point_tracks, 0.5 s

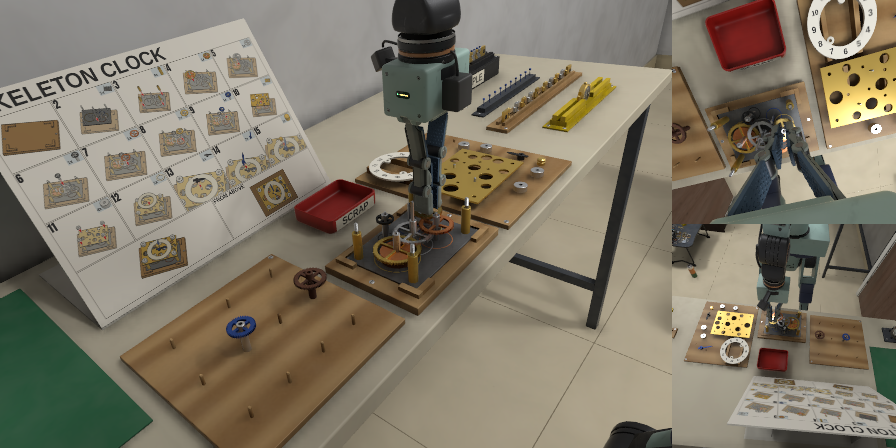R 121 -37 667, 10 84 53, 66 -46 60, 8. Base. Camera 396, -11 -84 -53
0: (425.8, 107.8, 0.603)
1: (420.7, 199.5, 0.659)
2: (432.2, 190.6, 0.675)
base: (0.000, 0.000, 0.000)

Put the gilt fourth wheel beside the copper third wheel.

0: (424.9, 107.6, 0.603)
1: (417.4, 201.8, 0.654)
2: (435.2, 187.8, 0.679)
